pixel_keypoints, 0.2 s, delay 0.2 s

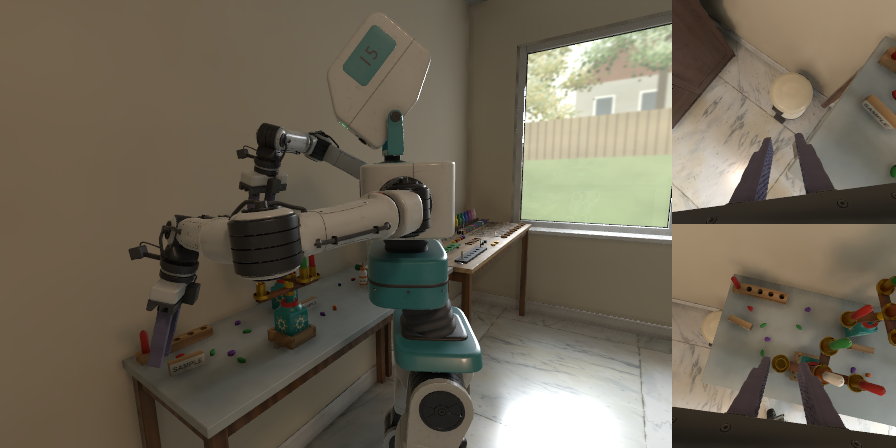R -219 18 968, -22 92 32, 56 -15 81, 41. L -354 263 702, -26 96 13, -11 -16 98, 33. Base. Camera 528, -4 -99 -16

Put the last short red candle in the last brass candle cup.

R427447500412511500429505500 L336610500 B500500490
